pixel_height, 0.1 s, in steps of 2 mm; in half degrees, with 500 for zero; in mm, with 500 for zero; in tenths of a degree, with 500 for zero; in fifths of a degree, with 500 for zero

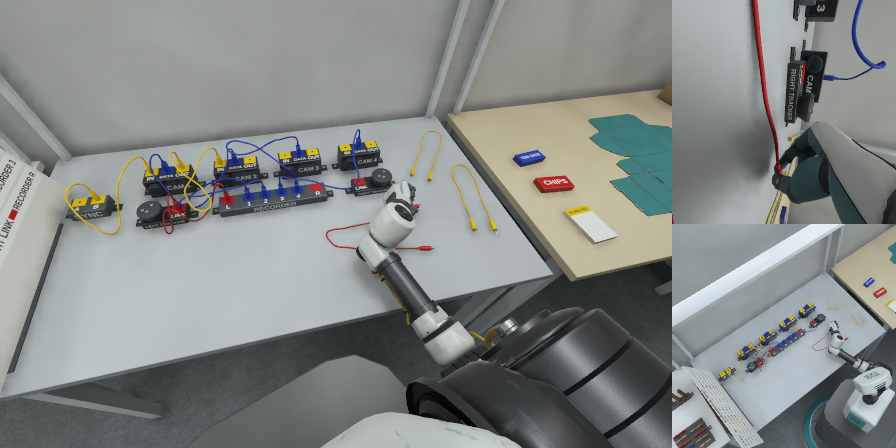R 220 597 513, 74 59 33, -41 0 91, 0, tips 15 37 124, 16 59 126, 7 45 63, -10 42 57, -22 42 51. Base. Head -29 50. Camera 1403, 2 80 60, 100 -3 0

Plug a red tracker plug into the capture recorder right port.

R412204408500500500500t500508497i501491497m500500500r499501500l500500500 B500500500
